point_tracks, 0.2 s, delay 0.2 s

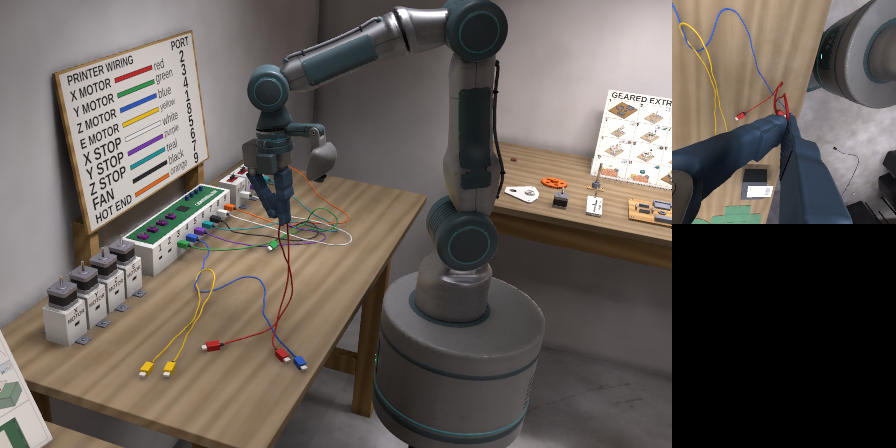R -104 -13 1391, 7 93 36, 91 9 -41, 0. Base. Camera 1701, 7 -90 -43
0: (274.7, 155.8, 1.347)
1: (276.3, 215.7, 1.395)
2: (285.5, 216.6, 1.387)
base: (0.000, 0.000, 0.000)

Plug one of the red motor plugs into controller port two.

0: (288.1, 172.1, 1.441)
1: (289.3, 227.4, 1.490)
2: (298.0, 228.4, 1.482)
